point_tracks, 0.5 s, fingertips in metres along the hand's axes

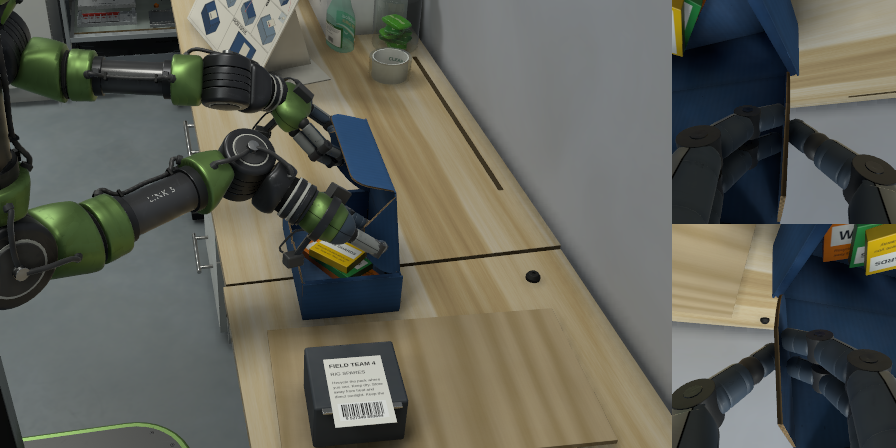R 56 26 1273, 63 31 72, -55 -47 69, 0, tips 0 -9 144, 12 6 145, -12 8 145. L 10 -117 1463, 72 62 31, 20 -62 76, 0, tips 0 9 145, 12 -6 145, -12 -7 145. Base. Camera 922, 3 -80 -60
0: (320.7, 214.6, 1.187)
1: (378.4, 244.8, 1.266)
2: (370.2, 238.0, 1.280)
3 thumb: (0.000, -0.009, 0.144)
4 index: (0.012, 0.006, 0.145)
5 middle: (-0.012, 0.008, 0.145)
10: (287.3, 102.9, 1.425)
11: (342.1, 148.3, 1.470)
12: (339.7, 155.1, 1.455)
13 thumb: (0.000, 0.009, 0.145)
14 index: (0.012, -0.006, 0.145)
15 middle: (-0.012, -0.007, 0.145)
base: (0.000, 0.000, 0.000)

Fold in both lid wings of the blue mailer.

0: (305.6, 205.1, 1.220)
1: (369.4, 234.4, 1.289)
2: (362.8, 227.5, 1.304)
3 thumb: (0.000, 0.004, 0.139)
4 index: (0.012, -0.003, 0.141)
5 middle: (-0.012, 0.004, 0.143)
10: (281.3, 121.3, 1.401)
11: (341.7, 158.8, 1.450)
12: (340.8, 166.0, 1.435)
13 thumb: (0.000, -0.004, 0.139)
14 index: (0.012, 0.006, 0.140)
15 middle: (-0.012, -0.004, 0.144)
